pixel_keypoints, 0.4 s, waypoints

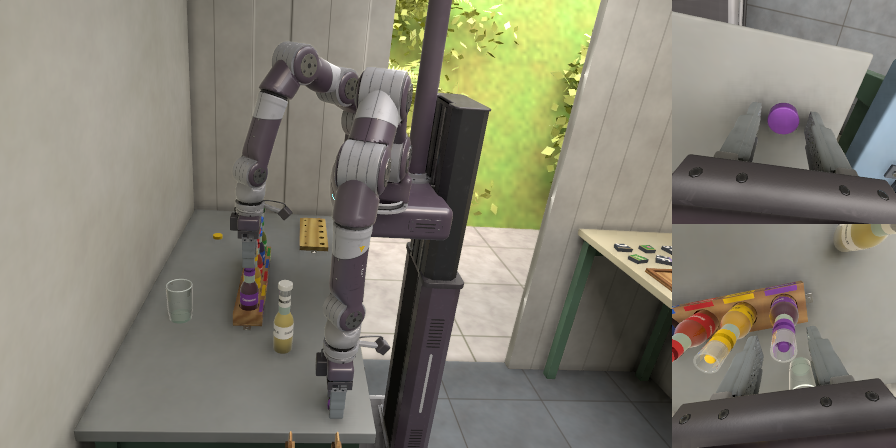R -216 84 1216, -8 92 39, 6 40 -92, 50. L -1 368 1007, -7 92 39, 6 40 -92, 49. Base. Camera 744, 8 -92 -39

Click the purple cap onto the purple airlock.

R414482500415539500412558500 L503694500498775513497752488 B500500500
